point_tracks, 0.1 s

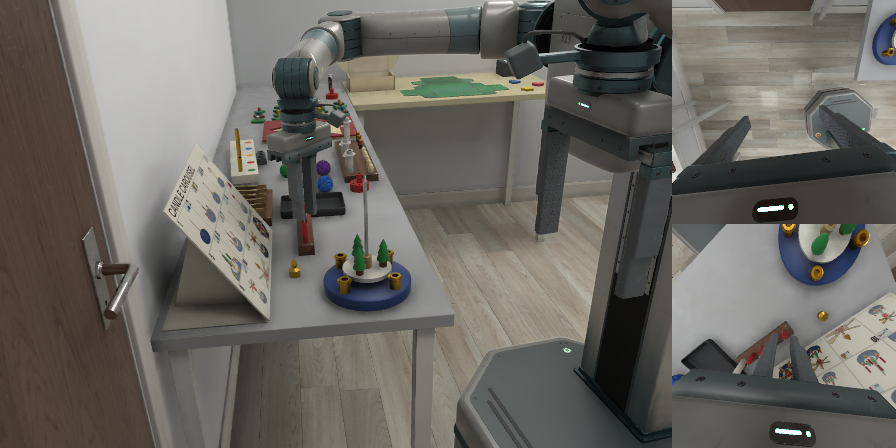R -62 -26 1127, 4 91 42, -65 34 -68, 23. L 254 26 583, 4 90 42, -22 -40 89, 128. Base. Camera 541, -4 -91 -42
0: (299.9, 151.5, 1.076)
1: (311.2, 206.1, 1.142)
2: (296.2, 213.3, 1.112)
10: (601.6, 135.1, 0.533)
11: (544.0, 220.0, 0.649)
12: (633.3, 285.0, 0.518)
base: (0.000, 0.000, 0.000)

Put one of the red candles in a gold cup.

0: (300.2, 161.0, 1.084)
1: (311.4, 214.7, 1.150)
2: (296.6, 222.0, 1.120)
10: (601.5, 135.0, 0.533)
11: (543.9, 220.0, 0.649)
12: (633.2, 284.9, 0.518)
